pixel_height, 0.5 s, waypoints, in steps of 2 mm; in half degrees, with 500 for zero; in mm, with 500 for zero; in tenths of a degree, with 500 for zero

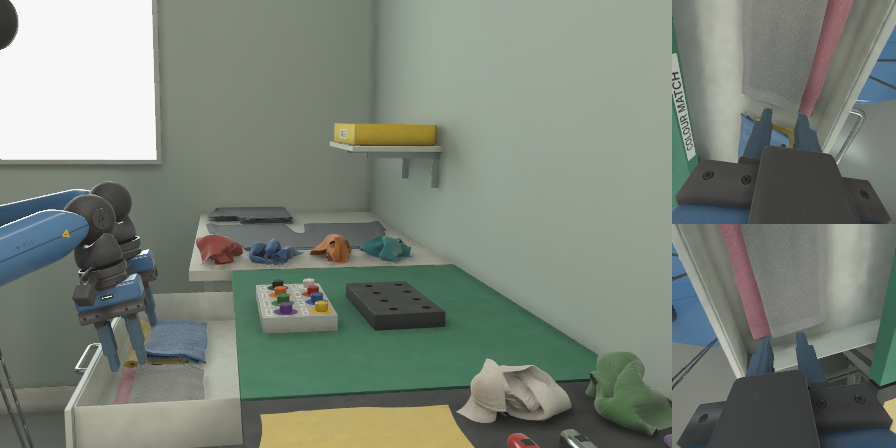R -319 368 997, 21 98 4, 96 -21 18, 30. L -351 367 1185, 21 98 4, -96 21 -18, 30. Base. Camera 1181, 0 15 99, 100 -1 0

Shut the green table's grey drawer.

R130326431498500508500 L144293432499500508500
